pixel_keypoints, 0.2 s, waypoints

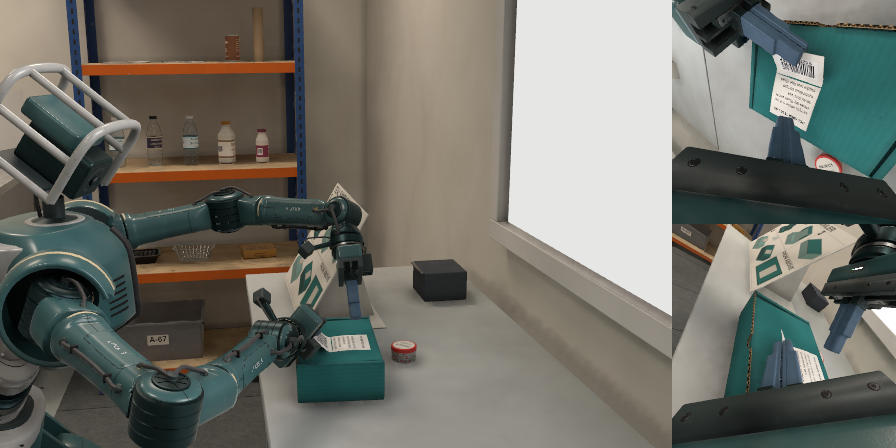R -44 205 1440, 30 8 95, 63 -77 -14, 0. L 37 171 1464, 11 92 -39, 0 39 92, 0. Base. Camera 1414, -1 -98 -22

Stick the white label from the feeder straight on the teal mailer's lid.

R453667500472669500480653500 L512545498519634500519629496 B500500500
